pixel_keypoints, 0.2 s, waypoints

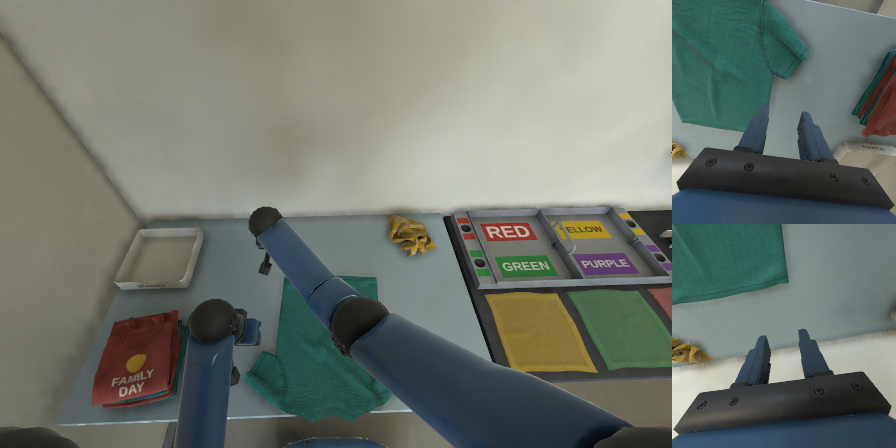R -157 68 896, -1 31 95, -100 1 -1, 39. L -211 272 727, 0 47 88, -100 0 0, 40. Base. Head 0 50. Camera 963, 0 -64 -76

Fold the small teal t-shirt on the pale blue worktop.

R438516503456533503436533503 L396657503398669503423669503 B501500500 E500500
